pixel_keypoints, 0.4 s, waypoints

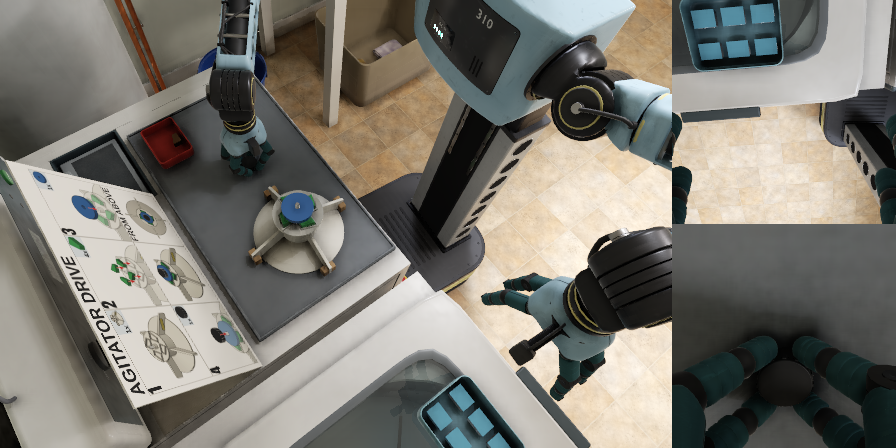R -182 -130 1001, -4 43 90, 82 -51 28, 8, tips 19 -11 131, 19 13 132, -19 13 131, -19 -12 132. L 246 139 592, -4 42 90, -51 -79 35, 112, tips 19 66 131, 19 -66 131, -19 -66 131, -19 66 131. Base. Camera 882, 4 -43 -90

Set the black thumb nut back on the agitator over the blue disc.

R403345482407402485415396483t500510496i500486495m500487495r500514495 L745627500662599500732736500 B500500500
